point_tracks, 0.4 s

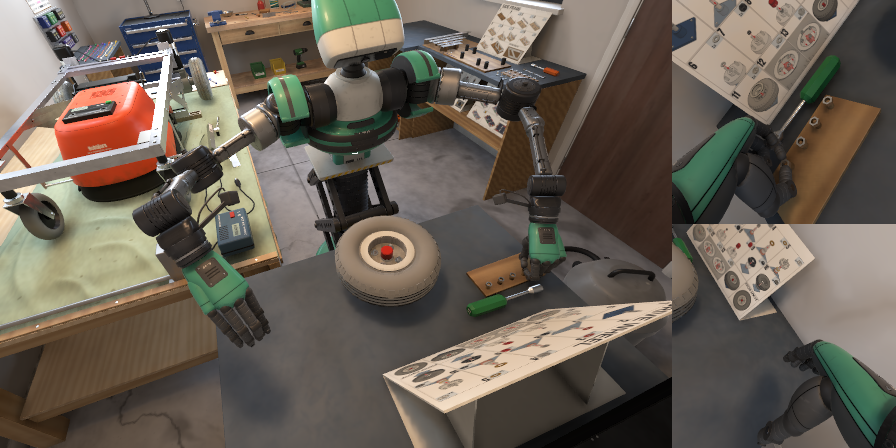R -167 160 571, 7 73 68, 73 43 -53, 95, tips 15 -8 124, 21 102 126, 4 102 125, -12 103 122, -27 100 104. L 482 123 798, 7 73 68, 11 -68 72, 2, tips 18 -34 107, 19 -57 108, 6 -45 64, -10 -42 58, -21 -41 52. Base. Camera 690, -7 -72 -69
0: (222.6, 269.8, 0.489)
1: (226.2, 293.6, 0.602)
2: (262.9, 330.0, 0.541)
3: (0.015, -0.008, 0.124)
4: (0.021, 0.102, 0.126)
5: (0.004, 0.102, 0.125)
6: (-0.012, 0.103, 0.122)
7: (-0.027, 0.100, 0.104)
10: (542.4, 238.4, 0.717)
11: (523.1, 267.7, 0.807)
12: (525.9, 274.7, 0.790)
13: (0.018, -0.034, 0.107)
14: (0.019, -0.057, 0.108)
15: (0.006, -0.045, 0.064)
16: (-0.010, -0.042, 0.058)
17: (-0.021, -0.041, 0.052)
base: (0.000, 0.000, 0.000)

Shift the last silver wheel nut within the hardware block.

0: (222.6, 269.8, 0.489)
1: (226.2, 293.6, 0.602)
2: (263.0, 330.1, 0.541)
3: (0.015, -0.009, 0.124)
4: (0.021, 0.102, 0.125)
7: (-0.028, 0.102, 0.104)
10: (542.3, 239.0, 0.718)
11: (523.1, 268.5, 0.807)
12: (525.7, 274.9, 0.792)
13: (0.018, -0.037, 0.105)
14: (0.019, -0.053, 0.106)
